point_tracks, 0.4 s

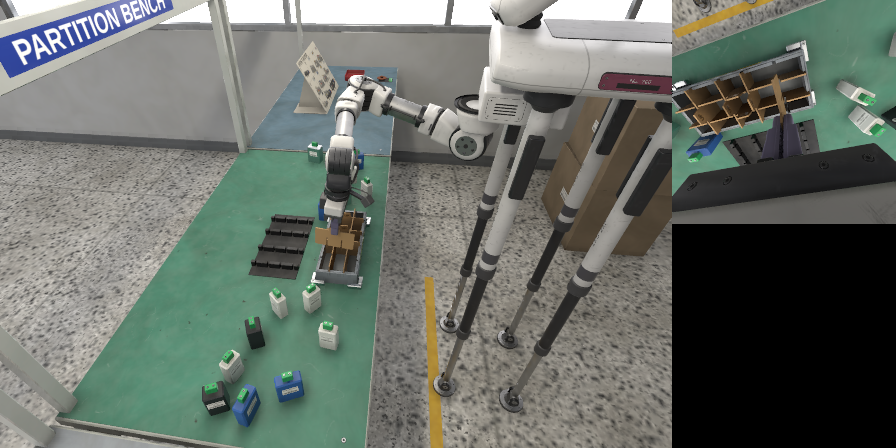R -3 16 1051, -6 76 65, -21 63 -75, 2. Base. Camera 852, -2 -76 -64
0: (336.6, 194.3, 0.973)
1: (334.9, 226.0, 1.059)
2: (333.3, 231.0, 1.043)
base: (0.000, 0.000, 0.000)

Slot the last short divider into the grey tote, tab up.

0: (340.6, 201.5, 0.984)
1: (338.4, 232.5, 1.069)
2: (337.3, 237.2, 1.054)
